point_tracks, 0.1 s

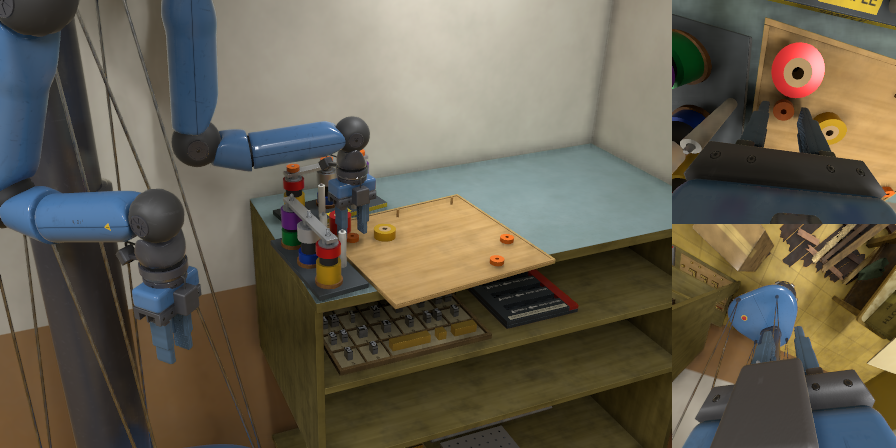R -245 187 1143, 1 89 46, -47 41 -78, 30. L 36 12 1669, 1 89 46, 87 -24 43, 41. Base. Camera 808, -1 -89 -46
0: (164.5, 278.4, 1.088)
1: (184.0, 337.3, 1.162)
2: (162.9, 355.0, 1.123)
10: (351.1, 178.8, 1.614)
11: (363.0, 225.1, 1.682)
12: (339.4, 231.6, 1.656)
base: (0.000, 0.000, 0.000)

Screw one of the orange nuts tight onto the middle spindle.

10: (351.0, 184.0, 1.620)
11: (363.0, 229.9, 1.688)
12: (339.5, 236.5, 1.661)
